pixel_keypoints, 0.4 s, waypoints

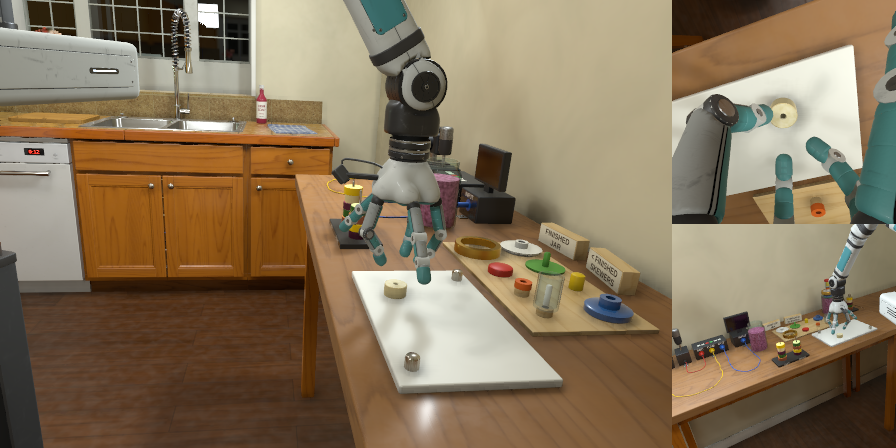R 97 47 746, -5 95 30, 89 -9 44, 45, tips 0 -30 146, 112 -36 130, 18 25 146, -18 25 147, -112 -36 129. Camera 341, 5 -95 -30

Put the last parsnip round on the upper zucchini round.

R567457511540572509577564511t500500500i500500501m500501500r500500500l500500500
